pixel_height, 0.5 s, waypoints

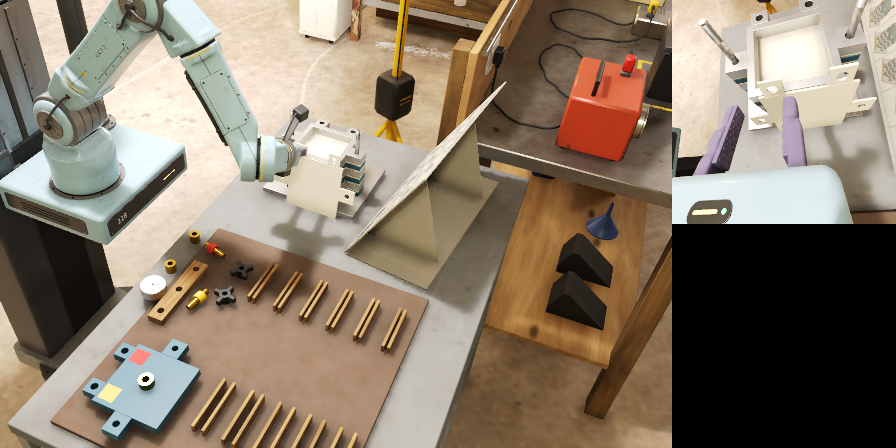R -45 798 1125, 37 47 80, 91 0 -42, 42. Base. Camera 962, 3 66 75, 100 -4 0

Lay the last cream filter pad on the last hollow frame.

R305151140505500498500 B500500500
